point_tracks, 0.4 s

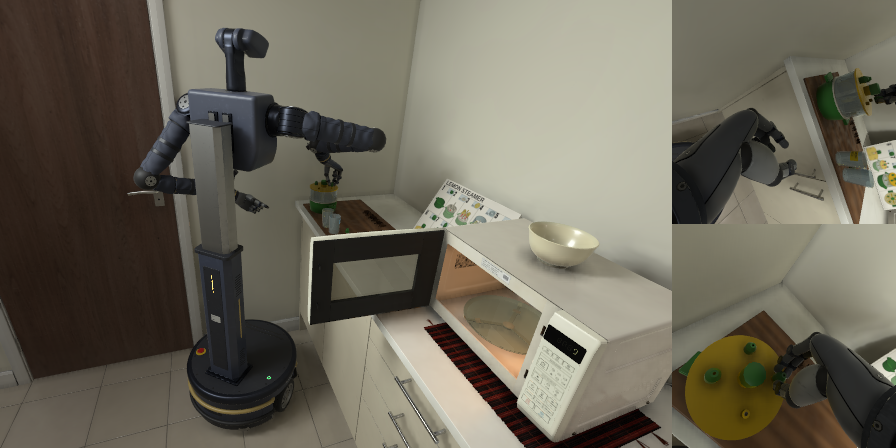R -21 -202 1737, -7 91 41, 83 -17 52, 8, tips 15 35 124, 24 58 125, 6 58 125, -10 43 56, -22 42 51. L -340 -86 1680, 90 37 -23, -19 -16 -97, 10, tips 15 -30 124, 15 -64 125, 6 -44 74, -10 -40 66, -22 -39 59. Base. Camera 701, 6 -91 -41
0: (332.3, 158.3, 1.688)
1: (328.4, 182.5, 1.730)
2: (333.2, 181.9, 1.744)
3: (0.015, 0.035, 0.124)
4: (0.024, 0.058, 0.125)
5: (0.006, 0.058, 0.125)
6: (-0.010, 0.043, 0.056)
7: (-0.022, 0.042, 0.051)
10: (242.9, 196.1, 1.708)
11: (262.7, 204.4, 1.665)
12: (265.0, 205.6, 1.694)
13: (0.015, -0.030, 0.124)
14: (0.015, -0.064, 0.125)
15: (0.006, -0.044, 0.074)
16: (-0.010, -0.040, 0.066)
17: (-0.022, -0.039, 0.059)
base: (0.000, 0.000, 0.000)

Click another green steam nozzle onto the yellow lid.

0: (331.6, 158.6, 1.686)
1: (329.0, 182.6, 1.733)
2: (332.4, 182.0, 1.743)
3: (0.016, 0.052, 0.118)
4: (0.022, 0.050, 0.122)
5: (0.006, 0.049, 0.121)
10: (242.8, 196.1, 1.708)
11: (262.6, 204.3, 1.665)
12: (265.0, 205.6, 1.694)
13: (0.015, -0.029, 0.125)
16: (-0.010, -0.040, 0.065)
17: (-0.021, -0.038, 0.059)
